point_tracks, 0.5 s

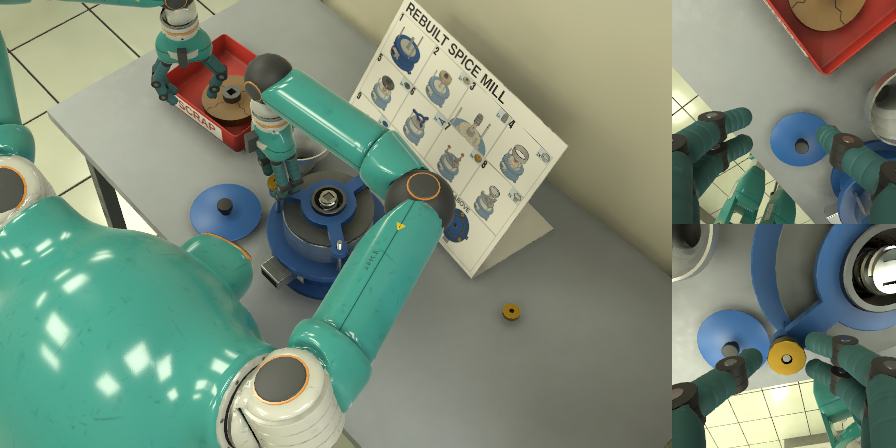R -99 -75 1524, -1 57 82, 53 70 -48, 32, tips 0 -25 145, 12 24 146, -12 24 146. L -248 -227 1591, -1 57 82, 100 -5 5, 49, tips 0 34 145, 12 -32 147, -12 -32 146. Base. Camera 1382, 1 -57 -82
0: (271.5, 129.8, 1.425)
1: (266.7, 167.0, 1.536)
2: (282.5, 188.5, 1.511)
3: (0.000, -0.025, 0.145)
4: (0.012, 0.024, 0.146)
5: (-0.012, 0.024, 0.146)
10: (182.0, 40.1, 1.492)
11: (210.7, 90.0, 1.593)
12: (170.6, 91.8, 1.590)
13: (0.000, 0.034, 0.145)
14: (0.012, -0.032, 0.147)
15: (-0.012, -0.032, 0.146)
base: (0.000, 0.000, 0.000)

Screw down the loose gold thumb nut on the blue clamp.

0: (271.4, 129.7, 1.425)
1: (268.0, 168.7, 1.534)
2: (281.2, 186.7, 1.513)
3: (0.000, -0.020, 0.145)
4: (0.012, 0.019, 0.146)
5: (-0.012, 0.020, 0.146)
10: (182.1, 40.1, 1.492)
11: (211.0, 90.0, 1.593)
12: (170.6, 91.8, 1.590)
14: (0.012, -0.032, 0.146)
